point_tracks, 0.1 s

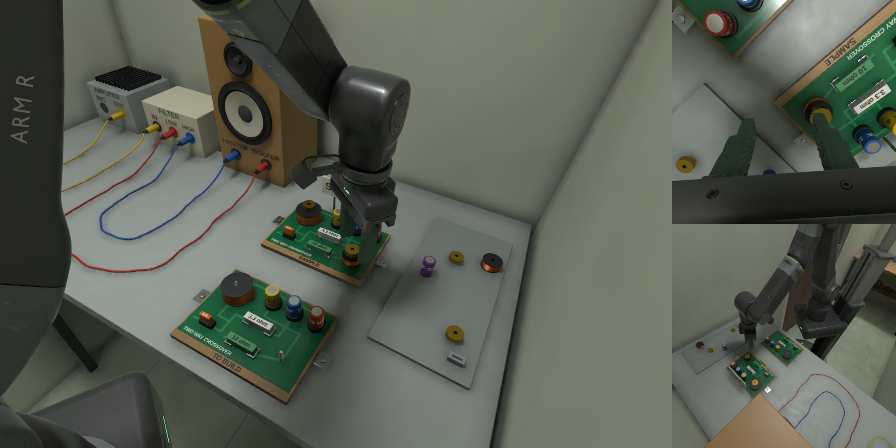R 31 29 582, -5 75 66, -43 -62 66, 50. Base. Camera 1310, 5 -75 -66
0: (362.7, 178.1, 0.503)
1: (365.7, 256.4, 0.559)
2: (344.7, 227.2, 0.606)
base: (0.000, 0.000, 0.000)

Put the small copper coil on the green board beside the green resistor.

0: (406.9, 175.2, 0.515)
1: (404.1, 252.7, 0.570)
2: (384.5, 223.4, 0.619)
